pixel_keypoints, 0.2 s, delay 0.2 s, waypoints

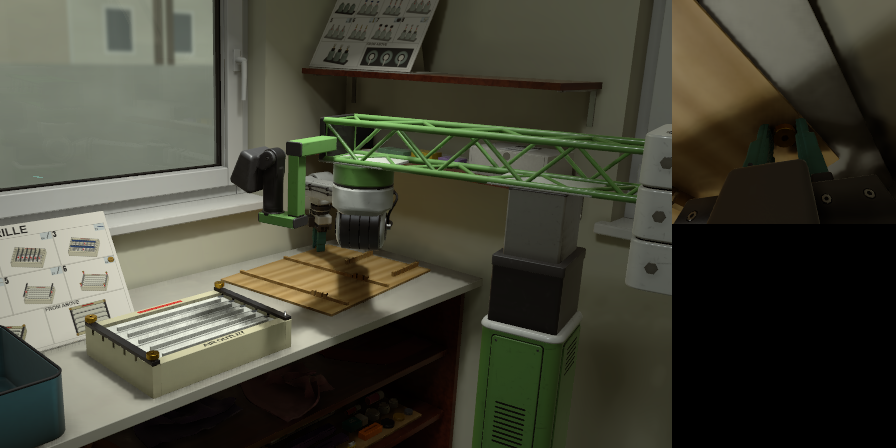R -60 77 2360, -6 95 31, -38 -31 87, 28. Base. Camera 678, 3 -97 -25

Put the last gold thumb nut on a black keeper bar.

R481474494480526499478523489 B500500500
